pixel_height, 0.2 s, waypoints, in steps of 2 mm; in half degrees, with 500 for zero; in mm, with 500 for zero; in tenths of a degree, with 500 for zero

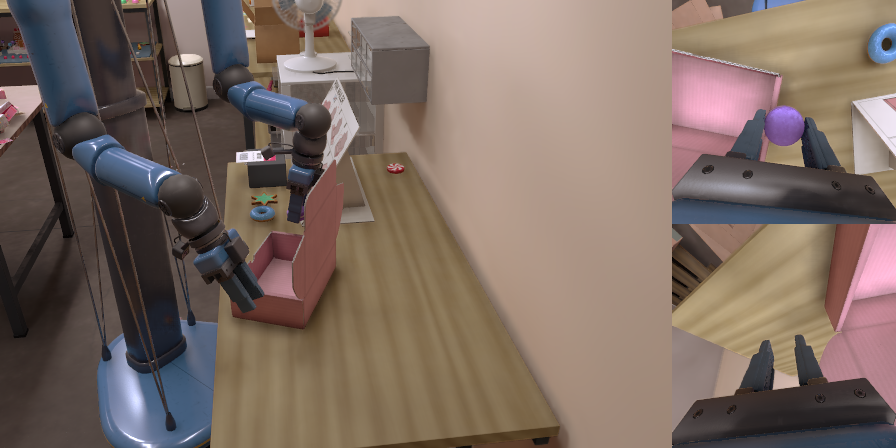R -161 678 920, 48 87 -14, 27 0 96, 30. L -94 685 1261, -19 98 1, 24 3 97, 48. Base. Camera 1569, 0 50 87, 100 1 0

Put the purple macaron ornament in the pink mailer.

R250298445 L285224438502505502498 B500500500
